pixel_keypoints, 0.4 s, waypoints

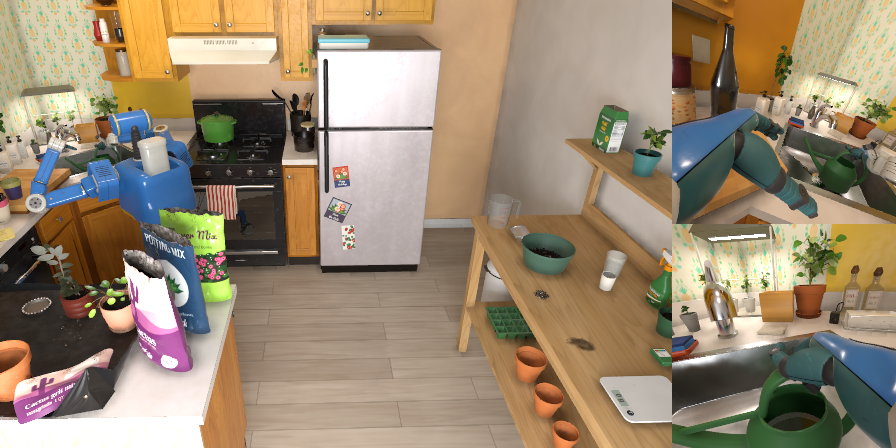R -1609 -484 3191, -70 66 27, -20 -54 82, 0, tips 49 76 96, 20 42 81, 4 41 51. L -1541 -435 2688, 14 6 99, 98 15 -14, 96, tips 15 12 123, 21 -106 124, 4 -106 125. Base. Camera 1150, 0 -88 -48

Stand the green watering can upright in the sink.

R273376502263396502263394502t492503500i502499488m501503499 L215378500240387500221383500 B500500500
